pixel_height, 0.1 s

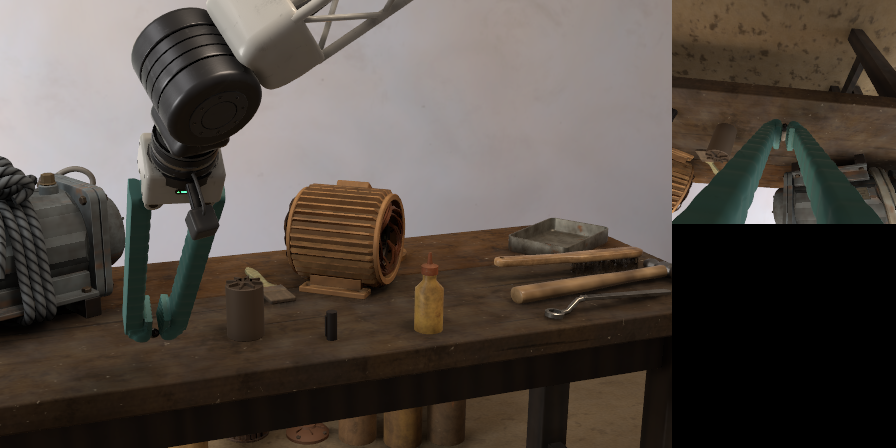R -222 402 1059, -24 77 59, -94 -5 -32, 7. Camera 484, 0 26 97, 100 1 0

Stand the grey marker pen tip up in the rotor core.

R169287111481503495493
